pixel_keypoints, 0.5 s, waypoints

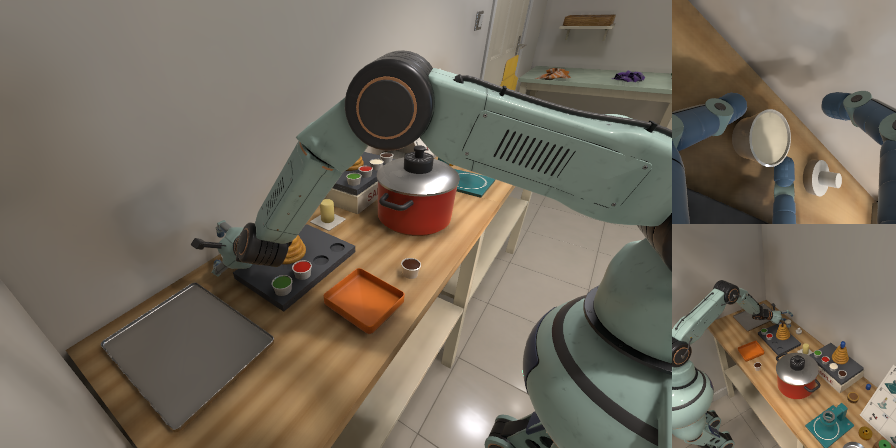R -264 62 842, -52 9 85, 47 -79 38, 64, tips 0 -40 146, 35 20 147, -34 20 147. Base. Camera 545, -5 -83 -55

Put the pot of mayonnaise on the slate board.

R406534500385550506399522494t500514500i488493500m513493500 B500500500
